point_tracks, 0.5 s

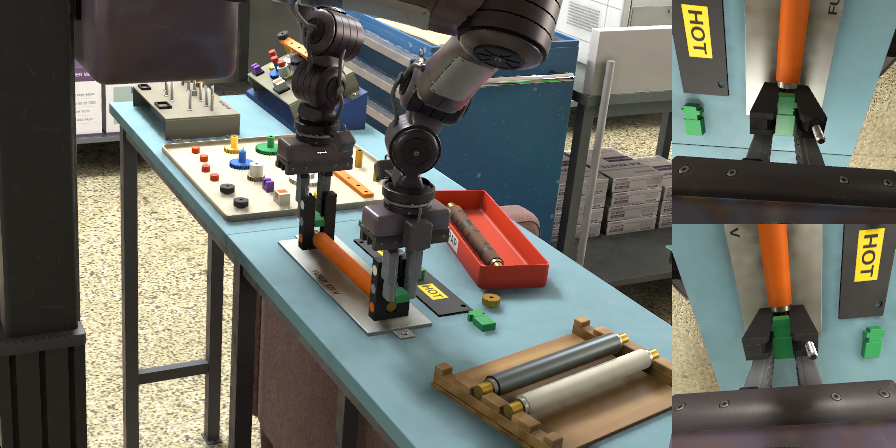R 87 89 1523, -6 93 37, 91 -10 40, 21. L -38 -20 1777, -6 93 37, -91 10 -40, 21. Base. Camera 706, 6 -93 -37
0: (406.0, 206.6, 1.478)
1: (385.5, 290.7, 1.515)
2: (412.1, 286.9, 1.531)
10: (315.1, 138.3, 1.733)
11: (298.9, 211.7, 1.769)
12: (322.5, 209.2, 1.786)
base: (0.000, 0.000, 0.000)

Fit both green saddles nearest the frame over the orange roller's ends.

0: (405.4, 213.6, 1.482)
1: (379.2, 298.1, 1.515)
2: (416.8, 292.7, 1.538)
10: (314.3, 145.0, 1.737)
11: (293.6, 218.6, 1.770)
12: (326.9, 214.9, 1.793)
